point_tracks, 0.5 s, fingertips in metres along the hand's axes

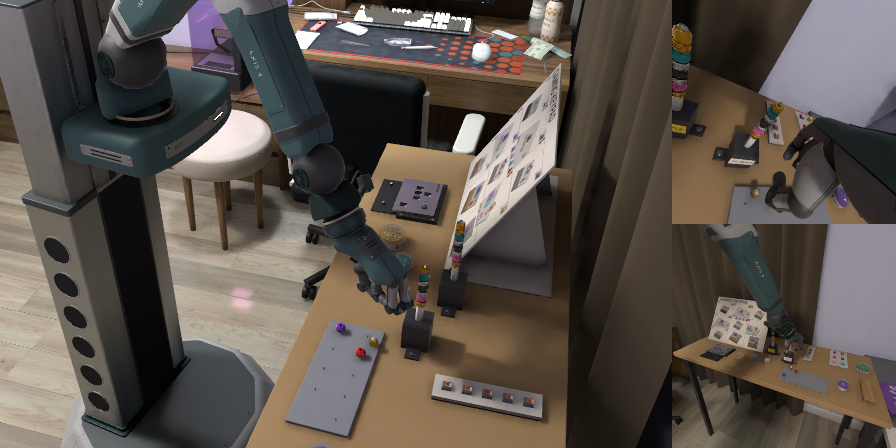R 72 126 1088, 5 79 62, 67 43 -61, 11, tips 17 28 107, 17 65 108, 6 43 74. Camera 828, 1 -81 -58
0: (380.9, 244.9, 1.013)
1: (374.6, 299.8, 1.097)
2: (388.8, 309.9, 1.078)
3 thumb: (0.017, 0.028, 0.107)
4 index: (0.017, 0.065, 0.108)
5 middle: (0.006, 0.043, 0.074)

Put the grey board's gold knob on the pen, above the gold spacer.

0: (377.0, 274.5, 1.054)
1: (366.3, 328.2, 1.132)
2: (381.0, 337.6, 1.115)
5 middle: (0.006, 0.044, 0.073)
